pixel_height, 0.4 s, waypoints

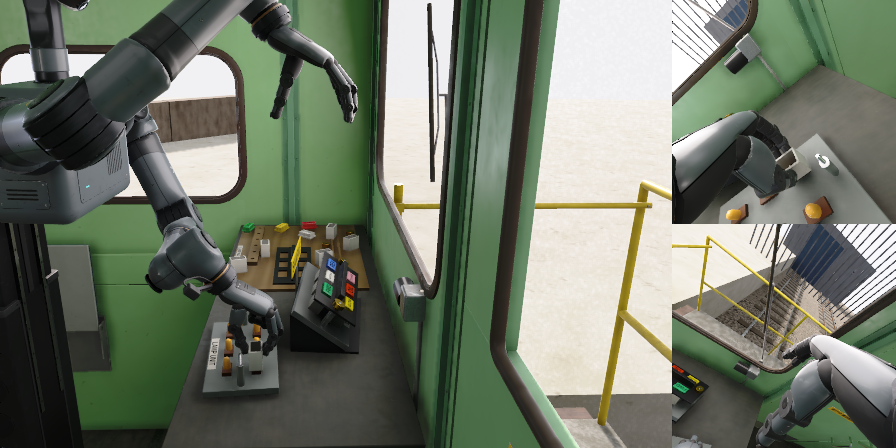R -37 121 947, 0 100 0, 100 0 -6, 96, tips 17 -13 122, 29 106 123, 6 107 125, -18 107 121. L -148 571 976, 1 100 0, -100 1 -9, 21, tips 16 -27 123, 25 -65 124, 6 -64 124, -14 -43 56. Base. Camera 639, 0 31 95, 100 -1 0

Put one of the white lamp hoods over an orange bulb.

R311111519 L255347064500500500486t501486496i500507498m500507497r500500500 B500500500
